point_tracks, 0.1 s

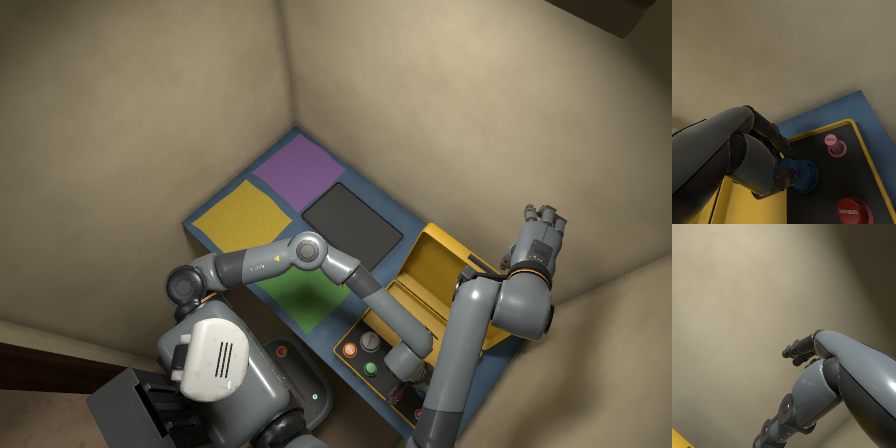R 353 28 754, 24 0 97, 46 -88 -11, 96, tips 17 -13 122, 29 106 123, 6 107 125, -18 107 121. L 250 455 1083, 1 42 91, -93 -32 16, 10, tips 17 -33 123, 25 -61 124, 6 -60 125, -14 -43 56. Camera 1261, 0 -42 -91
0: (535.3, 239.8, 0.638)
1: (504.0, 263.8, 0.761)
2: (535.2, 210.7, 0.748)
3: (0.017, -0.013, 0.122)
4: (0.029, 0.106, 0.123)
5: (0.006, 0.107, 0.125)
6: (-0.018, 0.107, 0.121)
10: (436.0, 386.5, 0.974)
11: (420.8, 386.3, 1.086)
12: (431.5, 390.6, 1.081)
13: (0.017, -0.033, 0.123)
14: (0.025, -0.061, 0.124)
15: (0.006, -0.060, 0.125)
16: (-0.014, -0.043, 0.056)

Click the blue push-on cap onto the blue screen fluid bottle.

4: (0.029, 0.106, 0.124)
10: (435.8, 387.1, 0.977)
11: (422.4, 387.0, 1.088)
12: (429.4, 389.9, 1.085)
13: (0.019, -0.055, 0.115)
14: (0.024, -0.049, 0.120)
15: (0.006, -0.048, 0.120)
16: (-0.013, -0.042, 0.056)
